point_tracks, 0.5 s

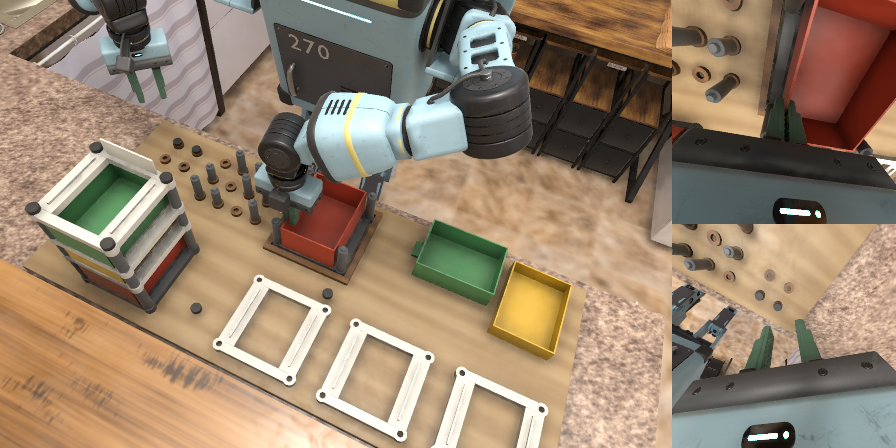R -364 -258 943, -5 55 83, -94 26 -23, 31. L -87 -13 924, -4 55 83, 90 37 -21, 3. Base. Camera 845, 5 -55 -83
0: (131.9, 39.1, 0.843)
1: (163.3, 89.8, 0.949)
2: (136.9, 94.8, 0.937)
10: (287.2, 176.9, 0.824)
11: (295.3, 218.4, 0.921)
12: (284.9, 214.0, 0.926)
base: (0.000, 0.000, 0.000)

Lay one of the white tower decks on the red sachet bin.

0: (131.8, 39.1, 0.843)
1: (163.3, 89.8, 0.949)
2: (136.8, 94.8, 0.937)
10: (287.6, 175.1, 0.820)
11: (298.7, 218.2, 0.916)
12: (282.3, 211.3, 0.923)
